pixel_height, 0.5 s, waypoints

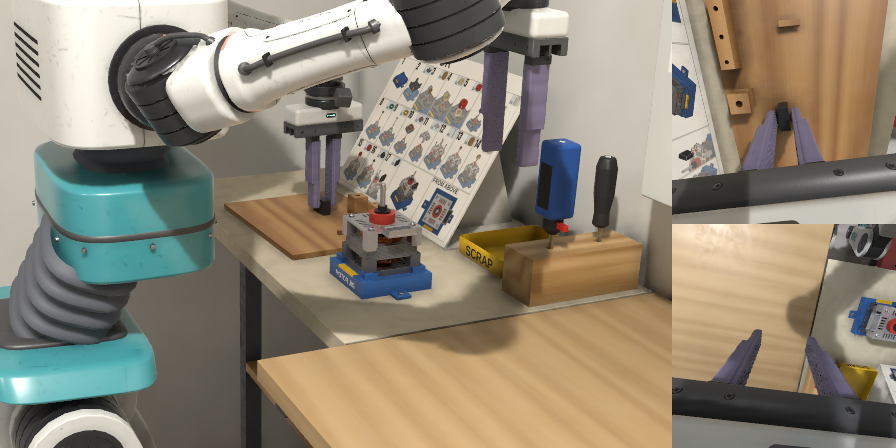R 211 307 1229, 0 100 0, -42 0 91, 64. L -12 540 1771, 0 100 0, -86 0 -51, 22. Base. Camera 575, 1 31 95, 100 -2 0

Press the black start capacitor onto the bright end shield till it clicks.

R508147268500500500500 L322189052500500500478 B500500500
